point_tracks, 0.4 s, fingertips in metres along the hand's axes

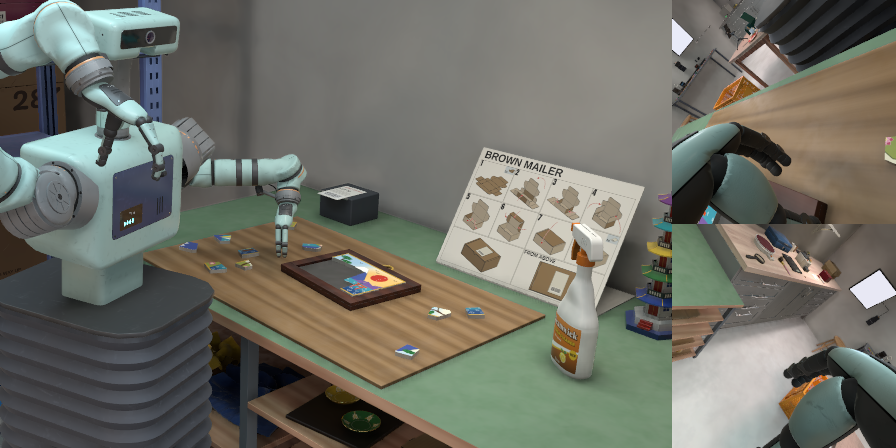R -284 -81 1256, -5 95 32, 90 18 -40, 81, tips 13 -10 103, 18 89 104, 3 90 105. L -139 62 2304, -5 95 32, -3 -32 95, 51, tips 13 -8 105, 18 -71 105, 3 -71 105. Base. Camera 874, 5 -95 -32
0: (126.7, 77.4, 1.218)
1: (100.2, 158.7, 1.276)
2: (158.9, 169.8, 1.235)
3 thumb: (0.013, -0.010, 0.103)
4 index: (0.018, 0.089, 0.104)
5 middle: (0.003, 0.090, 0.105)
10: (281.6, 202.4, 2.266)
11: (280.6, 242.9, 2.338)
12: (279.9, 252.5, 2.271)
13 thumb: (0.013, -0.008, 0.105)
14 index: (0.018, -0.071, 0.105)
15 middle: (0.003, -0.071, 0.105)
base: (0.000, 0.000, 0.000)

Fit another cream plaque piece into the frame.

0: (126.5, 77.4, 1.217)
1: (99.9, 158.7, 1.276)
2: (158.7, 169.9, 1.235)
10: (258.3, 198.3, 2.296)
11: (253.6, 238.5, 2.365)
12: (260.7, 247.7, 2.302)
13 thumb: (0.013, -0.007, 0.105)
